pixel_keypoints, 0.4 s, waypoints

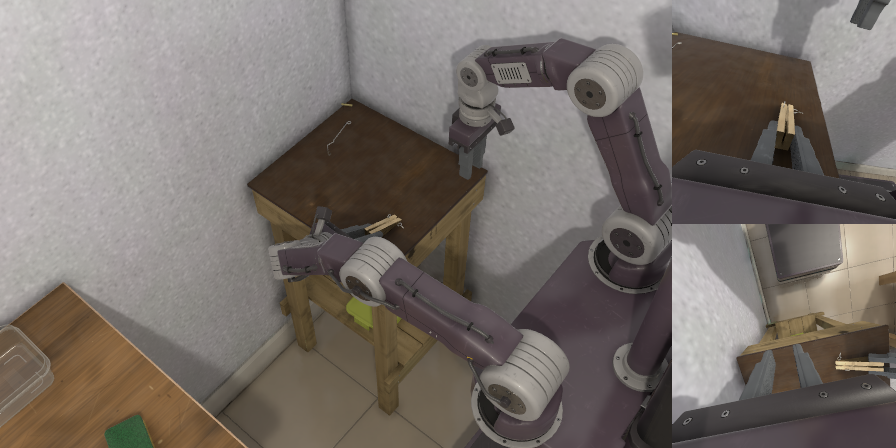R 284 -120 1558, 8 63 77, -66 61 -43, 29. L 77 21 1623, 66 -18 73, 70 52 -49, 21. Camera 2053, -8 -63 -77

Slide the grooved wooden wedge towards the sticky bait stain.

R637351500 L497529501534512507526506500
